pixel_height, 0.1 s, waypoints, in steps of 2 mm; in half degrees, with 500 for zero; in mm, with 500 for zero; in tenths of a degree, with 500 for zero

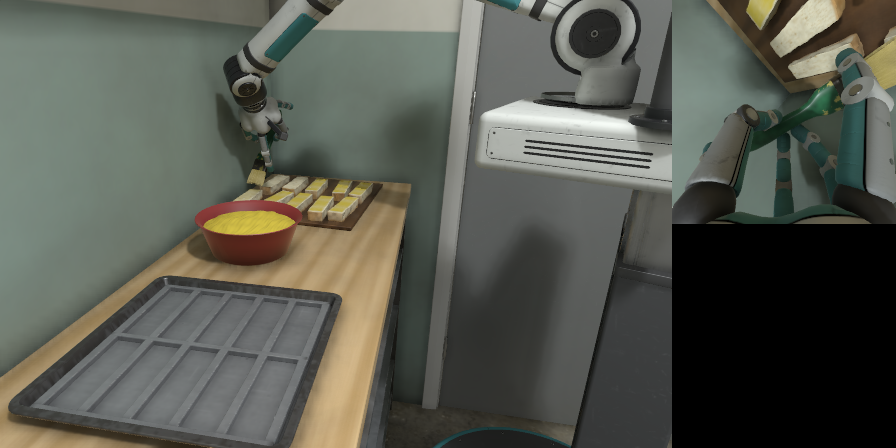R -171 225 1281, 11 64 76, -97 -9 22, 18, tips 0 -17 147, 89 -29 145, 10 13 147, -11 14 147, -96 -31 142. Base. Camera 1205, 1 34 94, 100 -2 0

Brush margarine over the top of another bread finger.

R263132499507489497485t499530479i501500500m501479490r501476487l500500500 B500499500
